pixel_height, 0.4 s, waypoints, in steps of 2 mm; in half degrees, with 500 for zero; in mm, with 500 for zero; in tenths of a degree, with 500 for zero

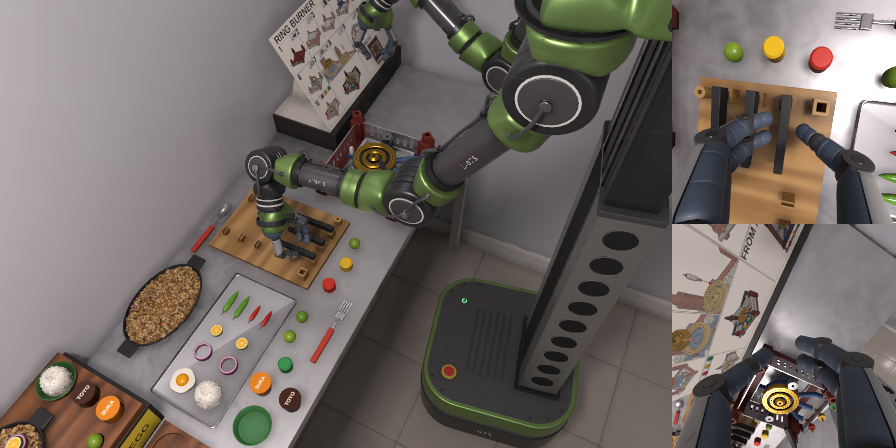R 23 940 1263, -2 100 1, 100 2 7, 25, tips 0 -21 145, 12 21 146, -12 21 147. L -191 1090 751, 30 95 -1, -45 13 -88, 25, tips 0 22 145, 12 -21 146, -12 -21 146. Base. Camera 2011, -7 80 59, 100 9 0

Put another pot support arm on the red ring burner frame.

R375052536500500500501t500500500i500500500m500501500 L300248451500501500488t500492500i500506500m500507500 B500500500
